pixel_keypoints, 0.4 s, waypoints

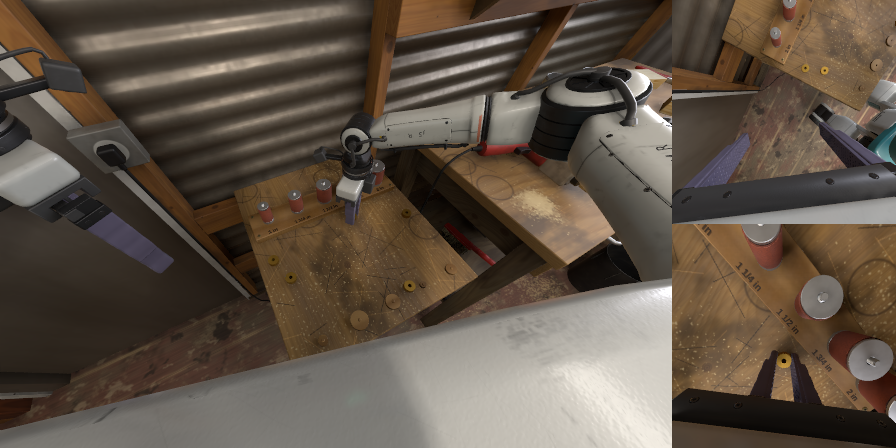R 46 -23 642, 0 58 81, 39 -75 53, 24. L -307 27 332, 0 58 82, 88 39 -27, 128. Base. Head -12 55. Camera 1276, 0 -57 -82

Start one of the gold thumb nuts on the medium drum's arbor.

R517412413514472429513457426 E499500
